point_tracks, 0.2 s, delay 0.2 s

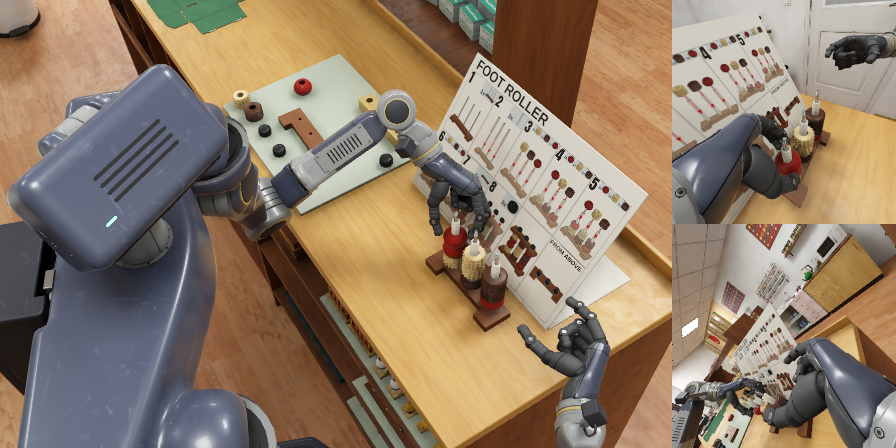R 318 140 1069, -49 -65 58, 87 -44 24, 50, tips 15 3 124, 15 91 125, 6 44 75, -10 40 66, -21 39 60. L 211 10 1269, 0 93 37, -98 -7 18, 43, tips 15 -18 124, 24 -76 126, 6 -76 125, -10 -41 61, -21 -40 55. Base. Camera 1972, -10 -62 -78
0: (605.9, 379.8, 0.999)
1: (530.0, 328.3, 1.061)
2: (567.2, 306.5, 1.077)
3: (0.015, 0.003, 0.124)
4: (0.015, 0.091, 0.125)
5: (0.006, 0.044, 0.075)
6: (-0.010, 0.040, 0.066)
7: (-0.021, 0.039, 0.060)
10: (458.8, 163.6, 1.224)
11: (436.6, 227.4, 1.274)
12: (472.6, 230.0, 1.263)
13: (0.015, -0.018, 0.124)
14: (0.024, -0.076, 0.126)
15: (0.006, -0.076, 0.125)
16: (-0.010, -0.041, 0.061)
17: (-0.021, -0.040, 0.055)
base: (0.000, 0.000, 0.000)

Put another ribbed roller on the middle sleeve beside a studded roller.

0: (605.8, 379.8, 0.999)
1: (530.0, 328.4, 1.060)
2: (567.2, 306.5, 1.077)
5: (0.006, 0.043, 0.075)
6: (-0.010, 0.040, 0.067)
7: (-0.021, 0.039, 0.059)
10: (459.8, 132.7, 1.168)
11: (436.5, 200.8, 1.218)
12: (474.2, 203.2, 1.207)
16: (-0.010, -0.040, 0.065)
17: (-0.021, -0.040, 0.059)
